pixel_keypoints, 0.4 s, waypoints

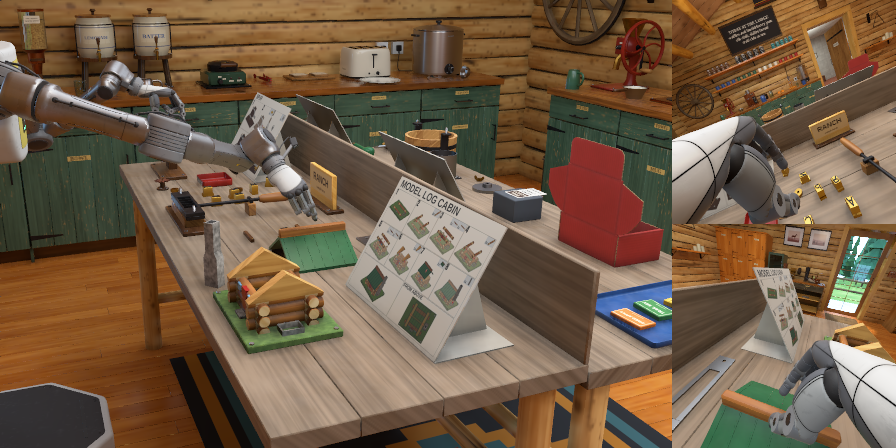R -67 -28 1974, 41 82 41, 37 26 -89, 13, tips 15 30 134, 17 72 136, 7 47 80, -11 43 71. L -528 -338 2424, 40 90 20, -86 44 -27, 20, tips 14 -25 134, 17 -76 135, 7 -47 80, -11 -44 71. Base. Camera 729, 0 -95 -32

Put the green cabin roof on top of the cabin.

R455442504473496502476499506t501502500i500497500m500500500r500500500 L323294500334347501343342499t500500500i500500500m500500500r500500500 B500500500
